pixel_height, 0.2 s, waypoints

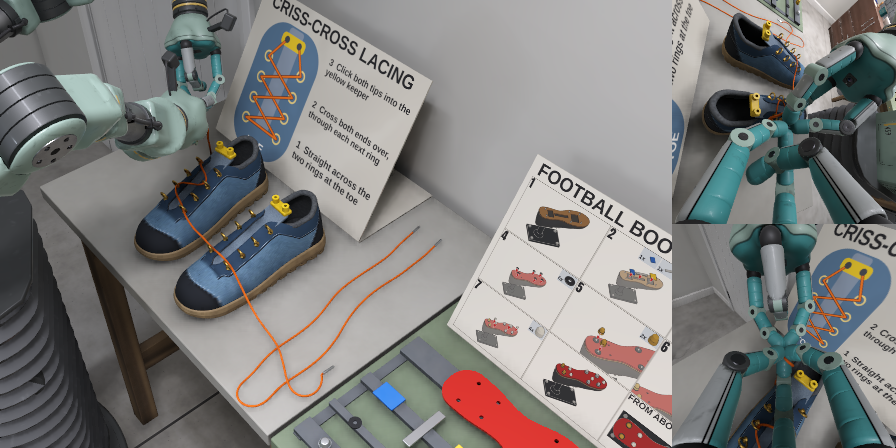R -232 813 1105, 10 50 86, 89 35 -31, 0, tips 0 -7 145, 7 5 146, -7 4 145. L -231 814 1131, 10 63 -77, -15 -76 -64, 9, tips 0 -29 103, 5 -1 145, -5 -1 145. Base. Camera 1000, 0 70 72, 100 0 0

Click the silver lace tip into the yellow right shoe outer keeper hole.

R195111187t500511494i488492493m511495493 L197102186500500500506t500500500i487501493m514502491 B500500500
